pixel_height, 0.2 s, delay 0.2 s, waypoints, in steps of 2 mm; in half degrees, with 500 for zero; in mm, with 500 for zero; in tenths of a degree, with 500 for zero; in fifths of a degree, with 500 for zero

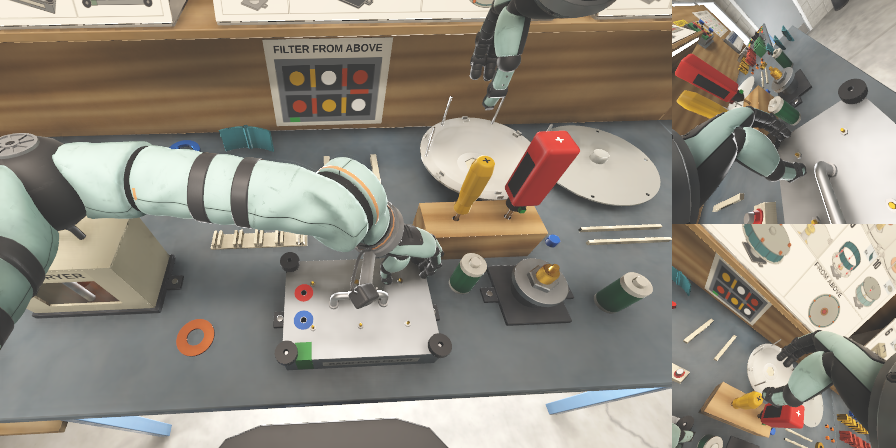R 160 193 324, 0 100 0, 14 0 99, 41, tips 12 13 104, 20 66 105, 6 66 105. L 102 426 223, 0 100 0, -95 0 -30, 42, tips 13 -13 105, 20 -66 105, 7 -70 106. Base. Head -3 46. Camera 1347, 0 81 59, 100 0 0

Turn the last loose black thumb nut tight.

R485082576500500500501t499500500i500500500 L392262460499499501496t500500500i500501500m499509499 B500500500 E500500
